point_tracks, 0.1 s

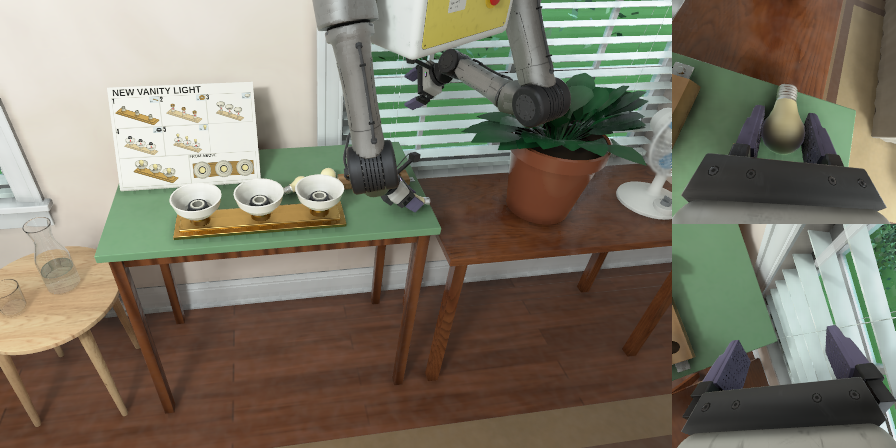R 236 -418 1542, -61 23 76, 5 -94 33, 94. L 224 -70 1434, 69 40 60, 29 61 -74, 46. Base. Camera 874, 2 -78 -63
0: (439.8, 72.1, 1.451)
1: (410.3, 105.5, 1.523)
2: (410.3, 74.5, 1.560)
10: (385.6, 180.6, 1.362)
11: (416.3, 205.6, 1.410)
12: (407.1, 192.6, 1.459)
base: (0.000, 0.000, 0.000)

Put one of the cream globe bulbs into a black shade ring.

0: (439.9, 72.1, 1.451)
1: (410.3, 105.5, 1.523)
2: (410.3, 74.5, 1.560)
10: (386.2, 175.4, 1.352)
11: (416.4, 200.0, 1.402)
12: (408.4, 188.8, 1.445)
